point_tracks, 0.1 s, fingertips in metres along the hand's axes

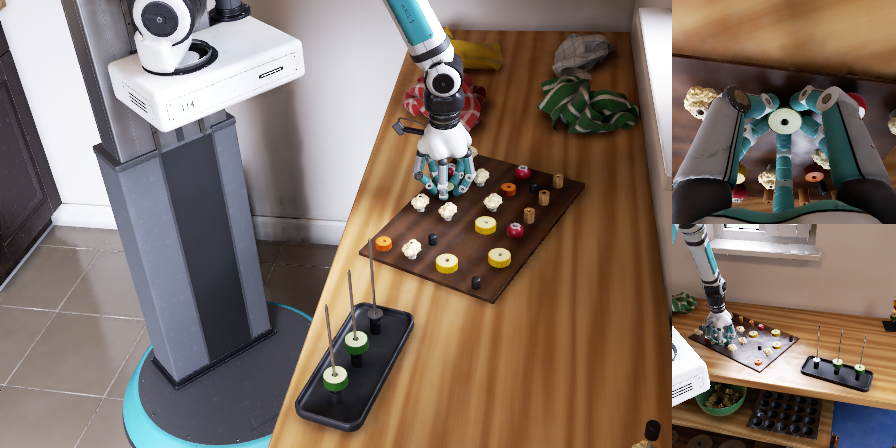R 221 -76 1681, 9 80 59, 99 -15 6, 33, tips 0 -22 147, 22 -7 147, 15 21 146, -15 20 147, -23 -7 146. Base. Camera 1797, -8 -80 -59
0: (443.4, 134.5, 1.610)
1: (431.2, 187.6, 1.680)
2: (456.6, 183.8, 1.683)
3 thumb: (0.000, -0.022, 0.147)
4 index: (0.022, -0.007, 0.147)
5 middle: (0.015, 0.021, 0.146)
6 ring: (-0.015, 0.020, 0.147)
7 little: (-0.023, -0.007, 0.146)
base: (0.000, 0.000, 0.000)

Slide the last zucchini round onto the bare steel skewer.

0: (443.3, 129.2, 1.601)
1: (435.2, 182.2, 1.671)
2: (452.6, 179.6, 1.673)
3 thumb: (0.000, -0.012, 0.143)
4 index: (0.010, -0.003, 0.140)
5 middle: (0.007, 0.009, 0.141)
6 ring: (-0.006, 0.008, 0.141)
7 little: (-0.011, -0.003, 0.141)
